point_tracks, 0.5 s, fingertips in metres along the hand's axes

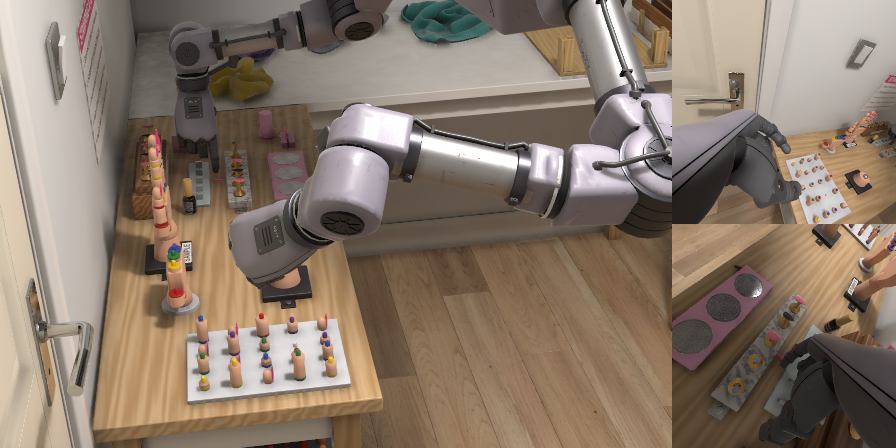R -250 -148 2202, -2 53 85, 13 84 -52, 53, tips 15 0 124, 25 93 126, 5 44 74, -11 40 66, -27 38 59. L -71 27 1308, 11 26 96, 98 -20 -6, 24, tips 15 -20 125, 23 -73 125, 5 -43 74, -11 -40 66, -27 -38 59. Base. Camera 949, -5 -88 -47
0: (202.8, 110.4, 2.100)
1: (206.4, 133.0, 2.221)
2: (208.9, 162.9, 2.183)
3 thumb: (0.015, 0.000, 0.124)
4 index: (0.025, 0.093, 0.126)
5 middle: (0.005, 0.044, 0.074)
6 ring: (-0.011, 0.040, 0.066)
7 little: (-0.027, 0.038, 0.059)
10: (255.5, 219.5, 1.193)
11: (292.1, 242.9, 1.307)
12: (255.8, 250.1, 1.309)
13 thumb: (0.015, -0.020, 0.125)
14 index: (0.023, -0.073, 0.125)
15 middle: (0.005, -0.043, 0.074)
16 ring: (-0.011, -0.040, 0.066)
17 little: (-0.027, -0.038, 0.059)
base: (0.000, 0.000, 0.000)

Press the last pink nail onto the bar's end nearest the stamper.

0: (201.1, 111.3, 2.107)
1: (207.6, 157.4, 2.199)
2: (206.9, 172.0, 2.157)
3 thumb: (0.015, 0.015, 0.108)
4 index: (0.023, 0.077, 0.109)
6 ring: (-0.012, 0.040, 0.065)
7 little: (-0.027, 0.037, 0.059)
10: (255.5, 219.5, 1.193)
11: (292.0, 242.9, 1.306)
12: (255.8, 250.2, 1.309)
13 thumb: (0.014, -0.019, 0.124)
17 little: (-0.027, -0.038, 0.060)
